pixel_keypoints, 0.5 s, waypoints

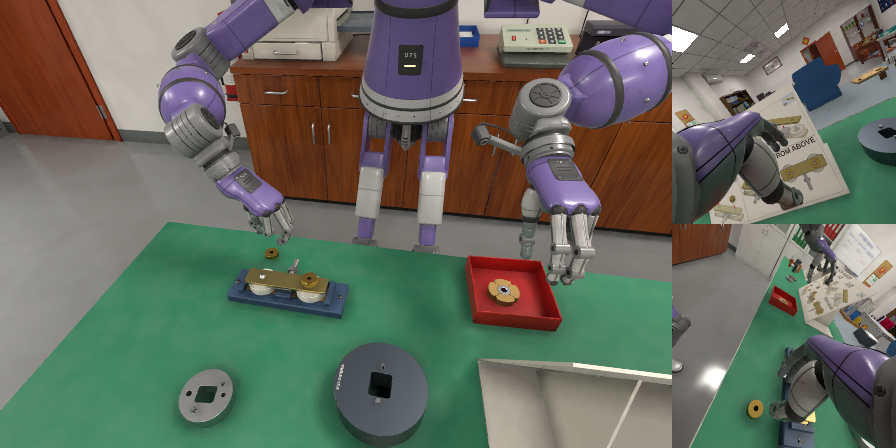R -125 16 688, 4 76 64, 89 27 -38, 37, tips 15 21 124, 24 73 125, 7 73 125, -10 40 66. L 276 50 480, -3 96 27, 0 -27 96, 66, tips 15 -6 124, 24 -87 126, 6 -87 125, -10 -40 66. Base. Camera 534, -5 -76 -65

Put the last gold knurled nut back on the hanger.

R421444546418513541444524542t500500500m500500500r500500500 L722420501689539496722573506t500500500i500500500m500501500r500500500
